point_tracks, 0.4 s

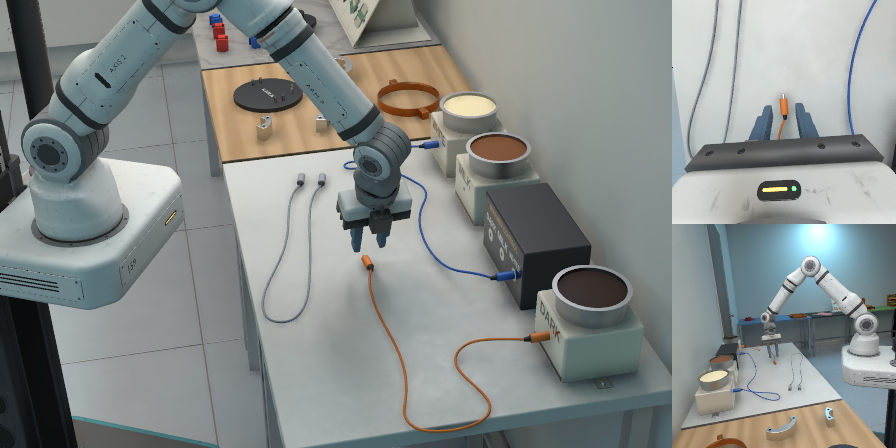R 54 29 1857, -7 62 78, 96 -17 22, 33. Base. Camera 1074, -3 -84 -54
0: (374.7, 193.9, 1.764)
1: (352.6, 243.1, 1.852)
2: (382.8, 237.5, 1.863)
base: (0.000, 0.000, 0.000)

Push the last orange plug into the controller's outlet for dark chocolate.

0: (375.1, 207.4, 1.778)
1: (352.9, 256.0, 1.865)
2: (382.9, 250.4, 1.877)
